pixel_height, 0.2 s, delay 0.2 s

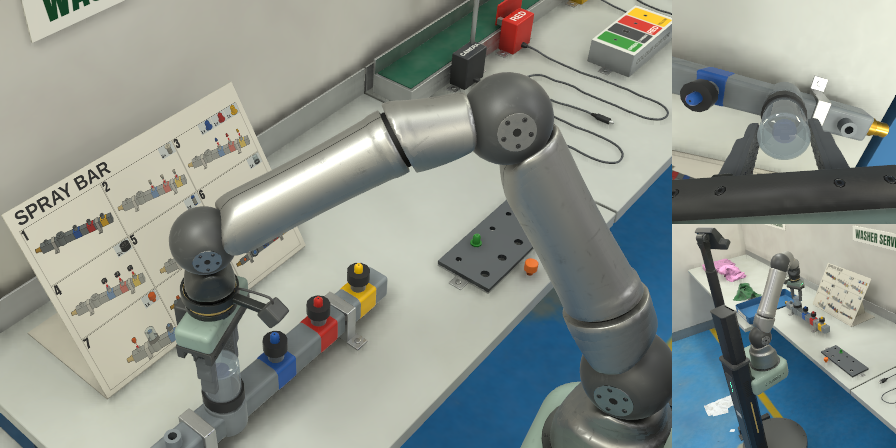R -148 917 751, 0 100 0, -35 0 -94, 49. Base. Camera 1047, 0 67 75, 100 0 0

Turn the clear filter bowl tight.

R219367130500602500494 B500500500
